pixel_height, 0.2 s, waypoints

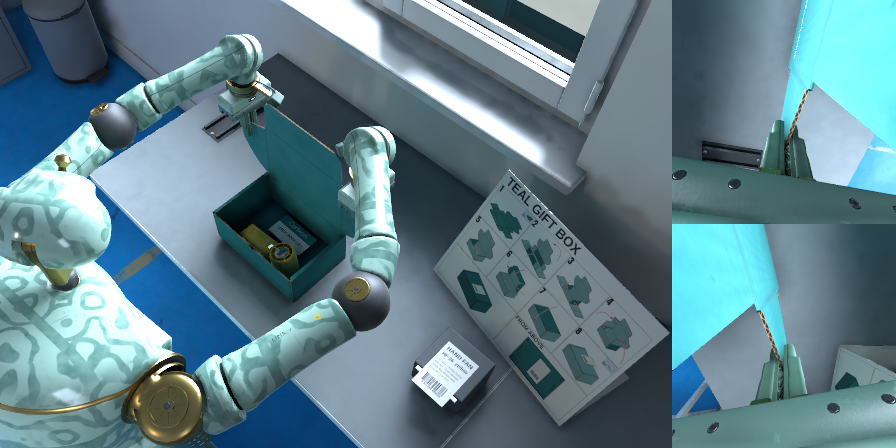R 53 1054 743, -1 100 -2, 71 2 71, 2. L -199 1056 995, -1 100 -2, -72 -2 -70, 2. Base. Camera 1261, 0 82 57, 100 0 0

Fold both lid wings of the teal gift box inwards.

R362219206500504500498 L248128205500496500498 B500500500
